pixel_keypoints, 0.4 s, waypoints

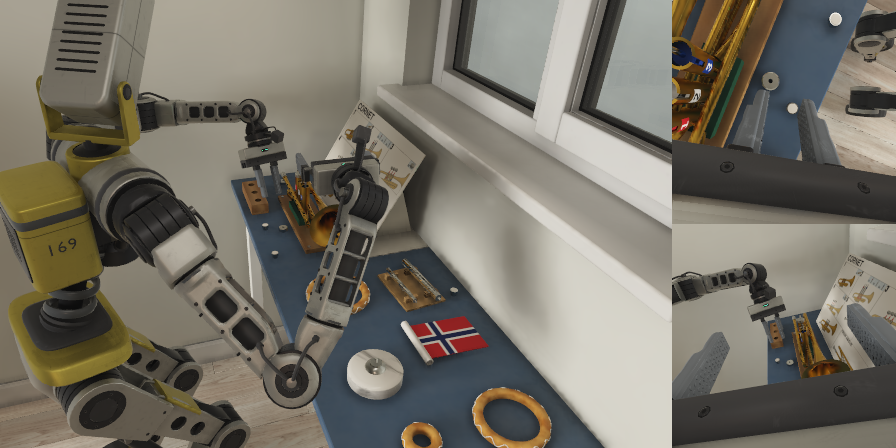R -10 -128 1013, -26 -44 86, 97 -13 22, 110. L -169 -86 1393, 22 96 15, -86 26 -43, 28. Base. Camera 763, 2 -86 -52

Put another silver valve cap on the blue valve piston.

R512433500 L413413493433478495442465507 B500500500
